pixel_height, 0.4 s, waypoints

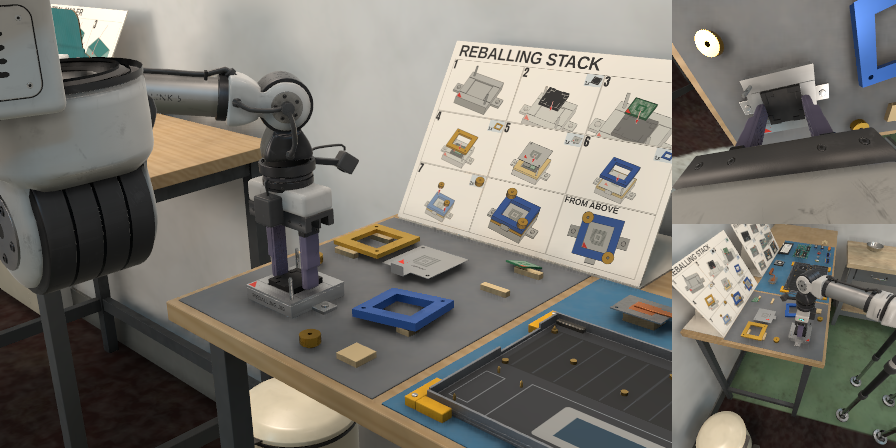R -75 436 1018, 0 100 0, 68 0 -73, 49. Base. Camera 471, -2 34 94, 100 5 0

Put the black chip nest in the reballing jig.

R292273034500500500490 B500500500
